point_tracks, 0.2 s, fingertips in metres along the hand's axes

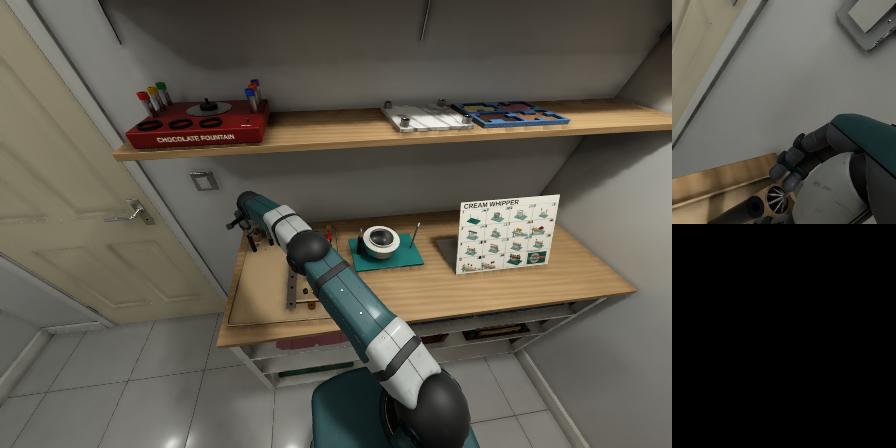R -368 25 933, 0 72 70, -65 -53 55, 34, tips 15 22 125, 24 71 126, 6 71 125. Base. Head -7 44. Camera 801, 0 -72 -69
0: (237.9, 206.9, 0.850)
1: (249.5, 232.6, 0.919)
2: (243.8, 225.6, 0.948)
3 thumb: (0.015, 0.022, 0.125)
4 index: (0.024, 0.071, 0.126)
5 middle: (0.006, 0.071, 0.125)
base: (0.000, 0.000, 0.000)
head: (-0.130, 0.765)

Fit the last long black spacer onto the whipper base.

0: (238.8, 209.4, 0.858)
1: (250.2, 234.7, 0.927)
2: (244.6, 227.6, 0.957)
